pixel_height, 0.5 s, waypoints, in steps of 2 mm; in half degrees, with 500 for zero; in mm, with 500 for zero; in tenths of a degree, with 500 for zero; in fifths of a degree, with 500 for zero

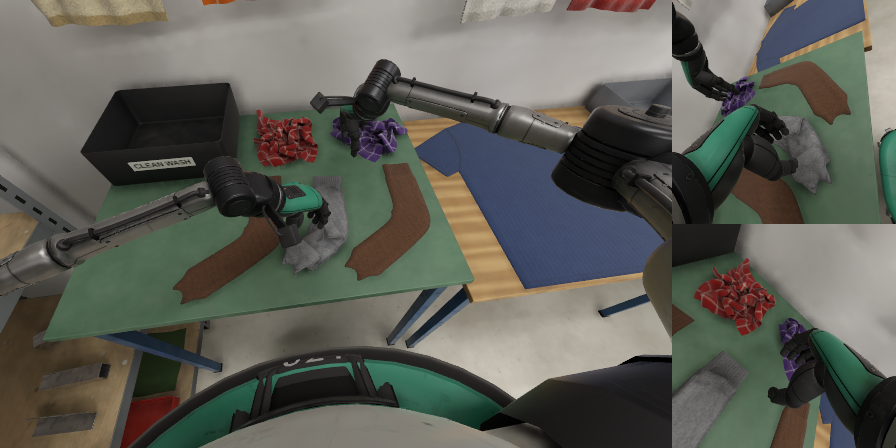R 37 438 547, 1 100 0, -23 0 97, 55, tips 15 12 124, 21 82 125, 4 82 125, -13 82 121, -27 84 110. L -55 463 302, -1 100 0, -73 -1 -68, 40, tips 15 -20 124, 21 -74 125, 4 -74 125, -13 -74 121, -27 -77 110. Base. Head -9 54. Camera 1424, 0 82 57, 100 0 0

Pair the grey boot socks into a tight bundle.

R349141493500500500501t500500500i500500500m500500500l500500500 L297245465515495485501t500500500i500500500m500500500r500500500l500500500 B500500500
